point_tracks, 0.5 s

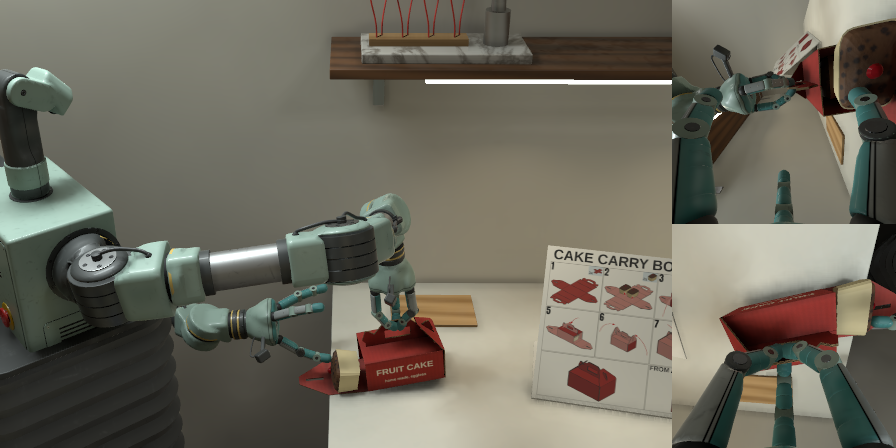R 119 195 1678, 12 87 47, -82 -18 54, 0, tips 0 -7 146, 7 0 145, -8 5 147. L -29 187 1692, 100 -9 -5, 9 98 17, 142, tips 0 84 146, 71 -41 147, -71 -41 147. Base. Camera 1102, 0 -88 -48
0: (389.9, 270.4, 1.621)
1: (399.7, 322.9, 1.672)
2: (391.0, 320.5, 1.683)
3: (0.000, -0.007, 0.146)
4: (0.007, 0.000, 0.145)
5: (-0.008, 0.005, 0.147)
10: (260.9, 321.7, 1.698)
11: (324.3, 355.5, 1.706)
12: (316.5, 277.4, 1.678)
13: (0.000, 0.084, 0.146)
14: (0.071, -0.041, 0.147)
15: (-0.071, -0.041, 0.147)
base: (0.000, 0.000, 0.000)

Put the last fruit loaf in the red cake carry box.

0: (390.0, 270.8, 1.621)
1: (402.2, 324.1, 1.669)
2: (388.4, 320.1, 1.686)
3: (0.000, 0.009, 0.137)
4: (-0.013, -0.008, 0.131)
5: (0.014, -0.009, 0.130)
10: (264.6, 334.5, 1.694)
11: (324.4, 375.3, 1.666)
12: (324.9, 296.4, 1.728)
15: (-0.070, -0.041, 0.147)
